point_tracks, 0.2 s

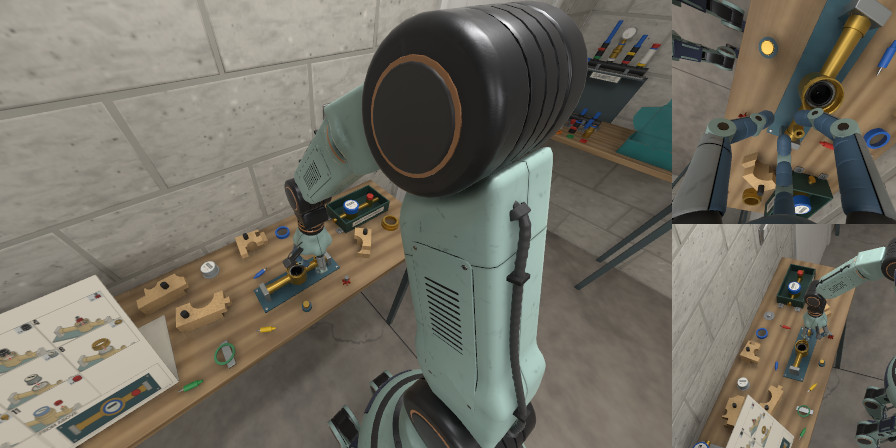R -59 108 664, -1 68 73, -49 -64 59, 28, tips 0 -21 147, 19 11 147, -19 11 146. Base. Camera 655, 0 -69 -73
0: (311.1, 233.8, 0.577)
1: (317.6, 268.6, 0.650)
2: (310.1, 255.9, 0.678)
3: (0.000, -0.021, 0.147)
4: (0.019, 0.011, 0.147)
5: (-0.019, 0.011, 0.146)
base: (0.000, 0.000, 0.000)

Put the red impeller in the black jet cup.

0: (334.9, 238.2, 0.578)
1: (338.0, 271.4, 0.653)
2: (331.6, 260.5, 0.677)
3: (0.000, -0.018, 0.146)
4: (0.015, 0.009, 0.146)
5: (-0.014, 0.008, 0.145)
